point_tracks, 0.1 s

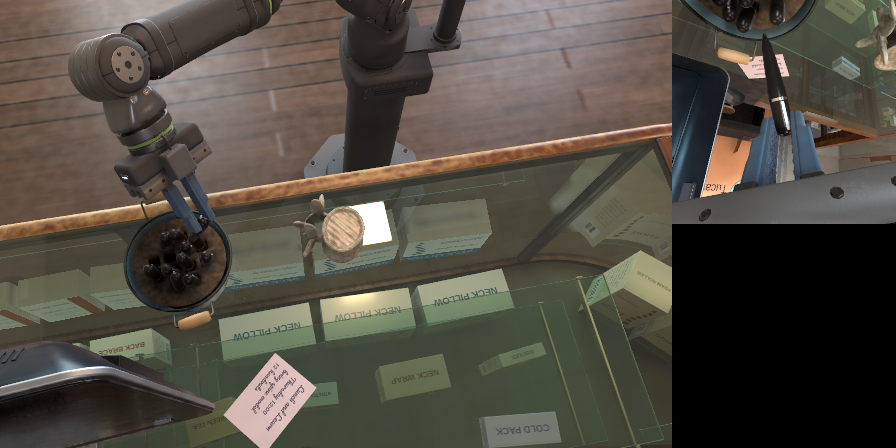R -189 -8 777, 35 78 52, 61 -61 51, 15. Camera 961, 2 -36 -93
0: (153.7, 142.8, 0.715)
1: (188.8, 224.9, 0.768)
2: (207.4, 209.7, 0.786)

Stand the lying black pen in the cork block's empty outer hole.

0: (108.0, 143.5, 0.733)
1: (151.7, 223.2, 0.776)
2: (164.1, 215.2, 0.784)
